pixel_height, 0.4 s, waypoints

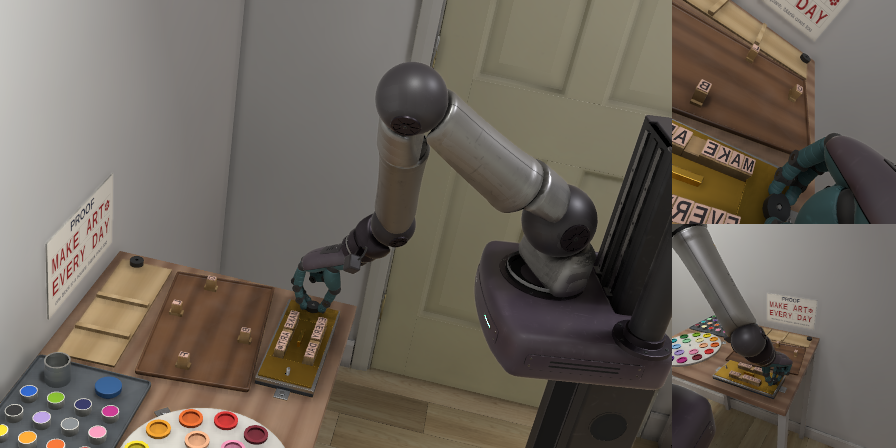R 98 971 1356, 0 100 0, -92 0 40, 17, tips 15 31 124, 25 62 125, 5 63 125, -10 42 56, -22 42 51. Base. Camera 1005, 7 51 86, 99 -14 0

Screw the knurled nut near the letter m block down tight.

R313302035500615500485t505531486i497486495m501486494r500500500l501499501 B500500500
